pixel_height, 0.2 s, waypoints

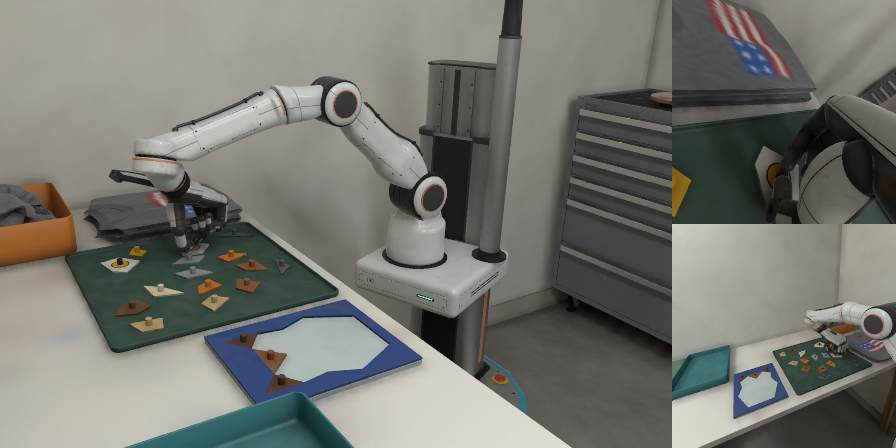R -319 569 1373, 2 100 5, 34 -5 94, 0, tips 24 51 154, 26 81 156, 9 61 97, -14 57 87, -30 57 78. Base. Camera 575, 0 35 94, 100 -1 0

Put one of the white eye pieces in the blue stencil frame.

R193247007500500500501t500502499i500498499m500500497r500501497l500501498
